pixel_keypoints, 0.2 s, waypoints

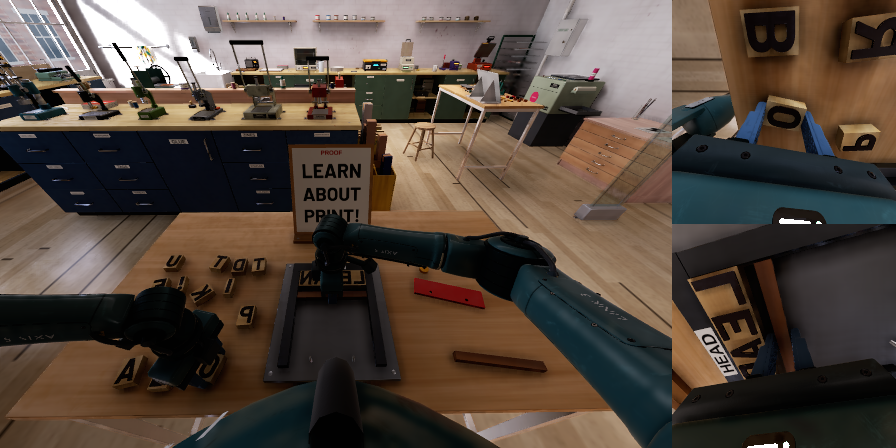R -9 179 572, 0 77 64, 2 64 -77, 21. L -256 288 455, 0 77 64, 21 -63 75, 48. Base. Head 0 40. Camera 534, 0 -77 -64

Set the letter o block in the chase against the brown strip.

R495552484 L346668482382683482362734490 B500500500
